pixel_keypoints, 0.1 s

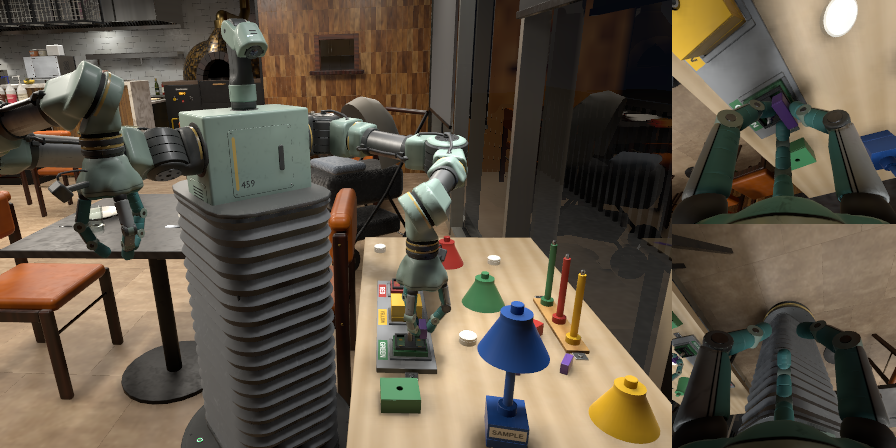R -345 37 768, 3 95 32, -67 -22 71, 33, tips 0 -25 147, 21 13 147, -21 12 147. L 166 197 930, 5 95 32, 100 -2 -10, 17, tips 0 15 148, 15 -10 147, -14 -10 147. Base. Camera 559, -3 -95 -32

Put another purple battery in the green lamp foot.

R273424500292539502282527498t500499500i500500500m500500500 L582567498589650501577649499t500490496i497507497m503507498 B500500500
